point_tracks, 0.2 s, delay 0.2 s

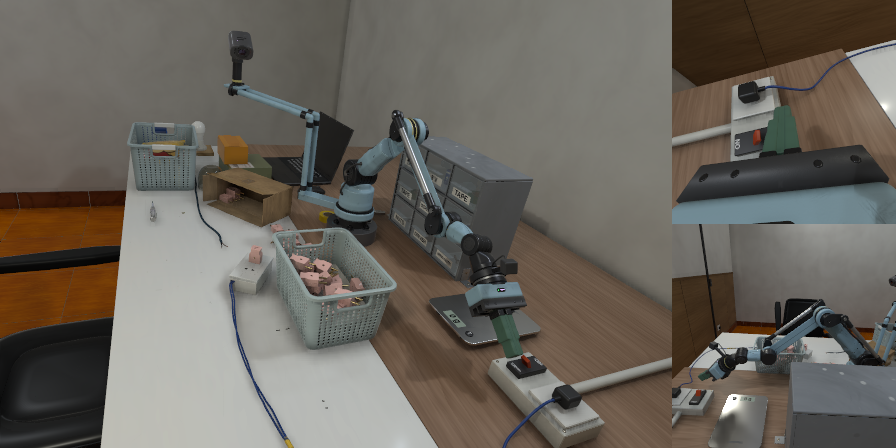R 325 232 786, 16 87 -46, -95 1 -31, 0. Camera 598, 13 -90 -42
0: (490.5, 287.5, 0.841)
1: (516.3, 348.6, 0.789)
2: (507.3, 349.7, 0.783)

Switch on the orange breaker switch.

0: (492.4, 293.7, 0.852)
1: (518.0, 354.3, 0.800)
2: (509.2, 355.5, 0.794)
